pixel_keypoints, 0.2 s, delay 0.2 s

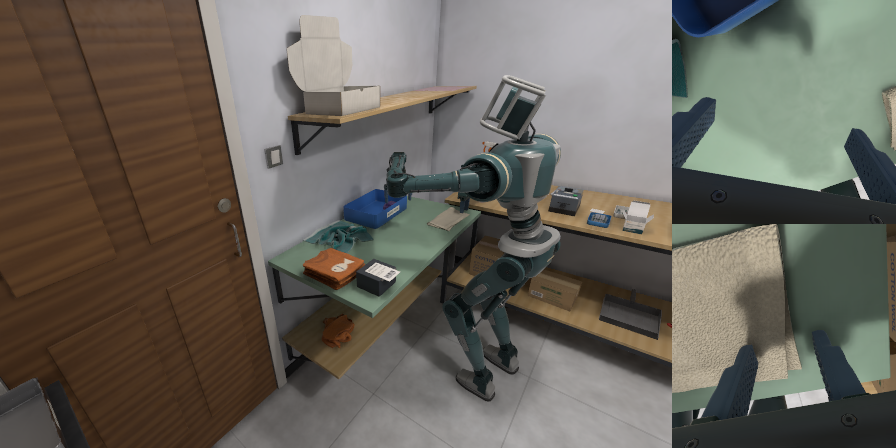R 716 -81 1848, 2 92 39, 68 -30 66, 47. L 314 -125 1667, 7 90 43, 98 -13 12, 110. Base. Camera 806, -7 -90 -43

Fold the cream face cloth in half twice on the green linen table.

R629450504623484504629479504 L557426501569457503544463498 B500500500
